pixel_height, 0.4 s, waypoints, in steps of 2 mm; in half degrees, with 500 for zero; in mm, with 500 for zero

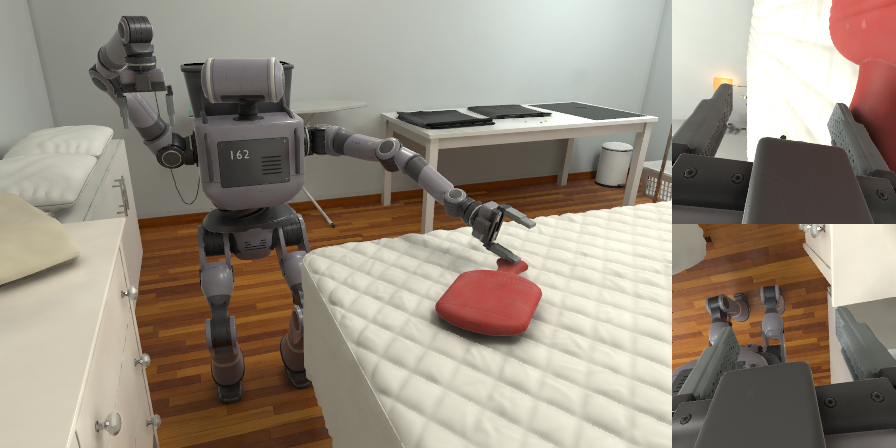R -457 223 1225, 0 100 0, -96 0 -29, 94. L 451 504 1120, 63 23 -74, -16 97 16, 94. Camera 1418, 0 38 93, 100 1 0

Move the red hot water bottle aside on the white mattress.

R149121597 L466241450505480515500
